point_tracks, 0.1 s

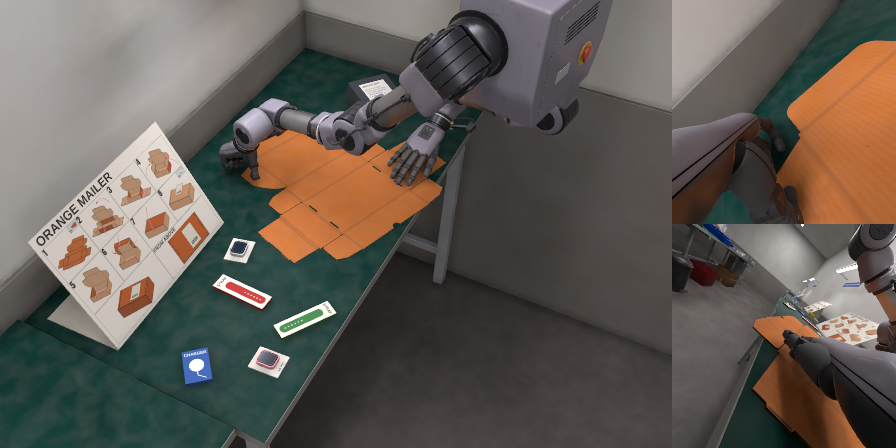R 224 -129 2050, -19 83 53, -57 35 -74, 24, tips 55 104 74, 30 137 103, 5 148 108, -19 138 105, -44 122 86. L -236 -134 2011, 7 76 64, 60 48 -64, 30, tips 16 -16 108, 24 -77 109, 5 -44 74, -11 -40 66, -27 -38 60. Base. Camera 2112, 0 -70 -71
0: (429.7, 135.3, 1.986)
1: (422.4, 172.4, 2.067)
2: (414.4, 177.4, 2.034)
3: (0.055, 0.104, 0.074)
4: (0.030, 0.137, 0.103)
5: (0.005, 0.148, 0.108)
6: (-0.019, 0.138, 0.105)
7: (-0.044, 0.122, 0.086)
10: (238.6, 133.8, 1.934)
11: (250.6, 176.2, 1.995)
12: (240.6, 168.0, 2.026)
13: (0.016, -0.016, 0.108)
14: (0.024, -0.077, 0.109)
15: (0.005, -0.044, 0.074)
16: (-0.011, -0.040, 0.066)
17: (-0.027, -0.038, 0.060)
base: (0.000, 0.000, 0.000)

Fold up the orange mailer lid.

0: (429.0, 137.2, 1.987)
1: (421.8, 174.3, 2.065)
2: (416.3, 178.1, 2.044)
4: (0.030, 0.136, 0.103)
5: (0.005, 0.139, 0.115)
6: (-0.019, 0.139, 0.104)
7: (-0.045, 0.122, 0.086)
10: (239.6, 134.6, 1.936)
11: (251.7, 177.0, 1.996)
12: (241.6, 168.7, 2.028)
14: (0.024, -0.078, 0.110)
